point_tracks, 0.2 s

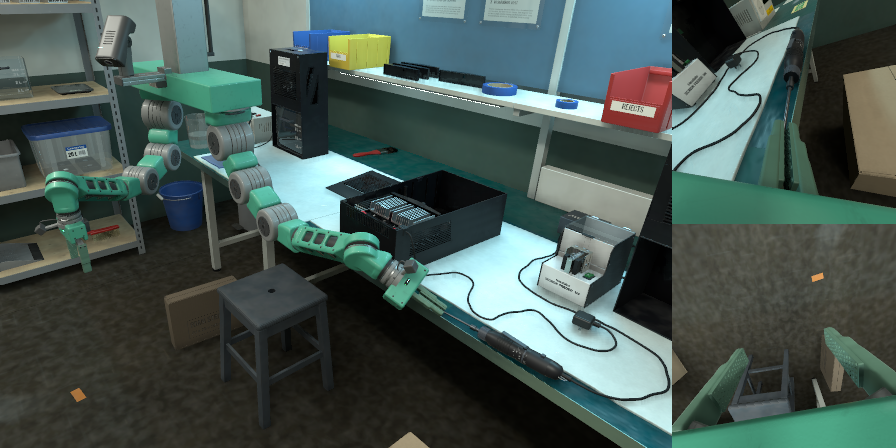R -789 114 1501, -1 90 44, -69 -32 65, 104. L 254 206 1122, 80 58 -17, -60 76 -26, 4. Base. Camera 1454, 1 -90 -44
0: (70.7, 225.1, 1.448)
1: (86.7, 267.6, 1.460)
2: (72.7, 252.6, 1.541)
10: (402.3, 281.1, 1.143)
11: (442.2, 316.3, 1.119)
12: (447.8, 308.1, 1.125)
base: (0.000, 0.000, 0.000)

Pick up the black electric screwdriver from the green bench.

0: (70.6, 225.0, 1.448)
1: (86.6, 267.6, 1.461)
2: (72.6, 252.6, 1.541)
10: (393.1, 279.2, 1.150)
11: (433.3, 312.9, 1.128)
12: (437.9, 306.0, 1.134)
